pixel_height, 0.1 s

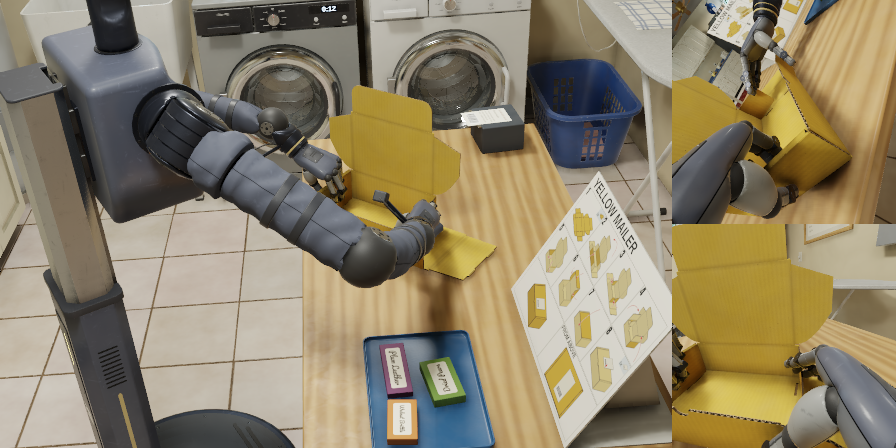R 75 1017 1541, -39 69 62, 68 -24 69, 96, tips 15 -13 123, 21 105 125, 4 106 125, -13 107 121, -28 104 103. L -80 1044 1706, 25 96 8, -79 16 60, 10, tips 14 -31 125, 23 -58 125, 6 -55 124, -11 -44 57, -22 -41 51. Base. Camera 1084, -4 55 84, 100 7 0

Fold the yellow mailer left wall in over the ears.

R402225065499500501500t500500500i500502499m495506499r505493501l500502500 L329201034493499510490t502488497i500501500m500500499r500501500l501500500 B500500500
